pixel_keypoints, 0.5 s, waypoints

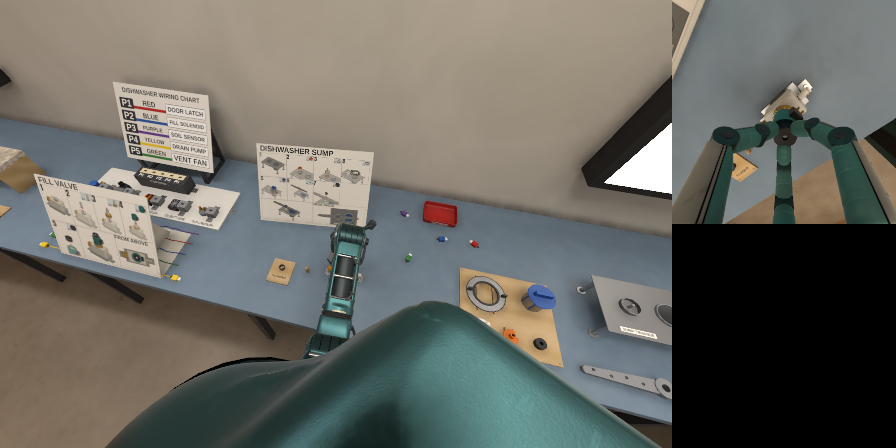R 29 111 875, 0 58 81, 4 81 -58, 19, tips 0 -16 151, 16 9 151, -17 10 151. Base. Head -49 54. Camera 1716, 0 -58 -81

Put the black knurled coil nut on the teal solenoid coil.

R509521499505542501511561497t500495500i504503500m496502500 B500500500
